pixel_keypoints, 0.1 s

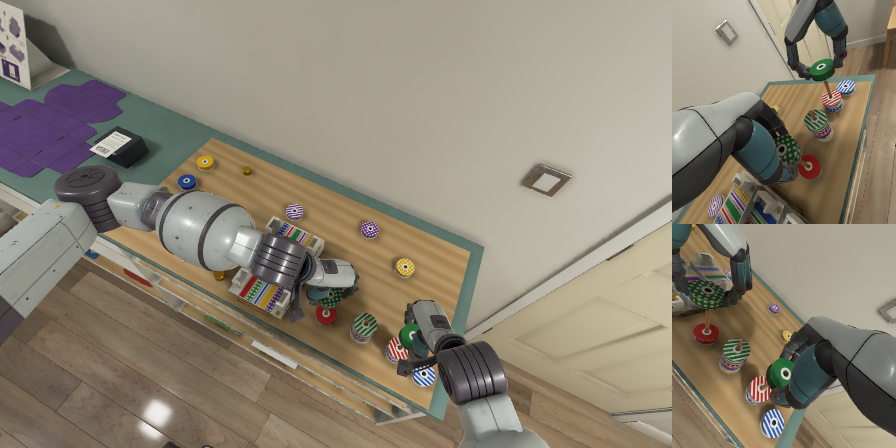R 181 262 757, -10 56 82, 10 -82 57, 52, tips 21 20 153, 30 93 154, 6 92 155. L -12 176 793, -10 56 82, -92 26 -29, 52, tips 22 -20 153, 30 -92 154, 6 -93 155. Base. Camera 944, 10 -56 -82

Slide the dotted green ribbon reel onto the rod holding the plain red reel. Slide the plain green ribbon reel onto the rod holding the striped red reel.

R592641505575684510575646499t501510499i500494499m500497499 L499574506483611508504599502t501489499i500505499m500505499 B500500500
